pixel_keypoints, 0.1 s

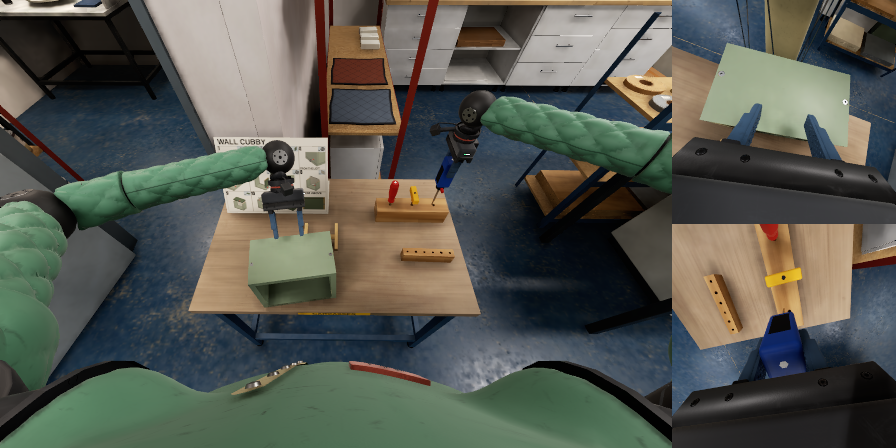R 368 -179 841, 0 57 82, 1 -82 57, 42. L -135 25 735, 9 96 26, -99 12 -8, 60. Base. Head 0 54. Camera 858, 0 -57 -82

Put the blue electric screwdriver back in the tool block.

R630368515615418527614411500 L446449500438514500466509500 B500500500
